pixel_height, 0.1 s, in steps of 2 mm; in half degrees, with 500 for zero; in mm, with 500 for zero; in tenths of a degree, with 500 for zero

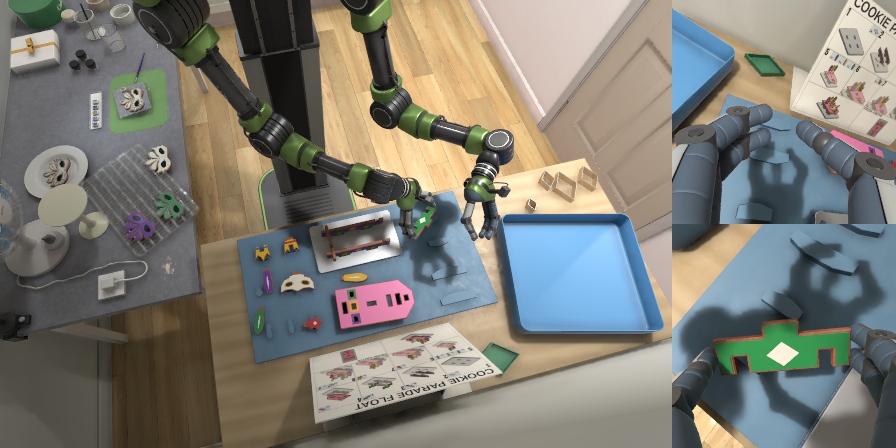R 249 1082 472, 47 81 -35, -59 -1 -81, 108, tips 0 -64 146, 12 61 147, -12 61 147. L 371 958 378, 5 52 -86, -89 -36 -27, 20, tips 0 19 145, 12 -18 147, -12 -18 147. Base. Camera 1172, -1 92 39, 100 1 0

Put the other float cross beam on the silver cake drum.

R419221050487479491485t500505501i500497501m500494501 L479233107500500500501t500500500i500500500m500500500 B500500500
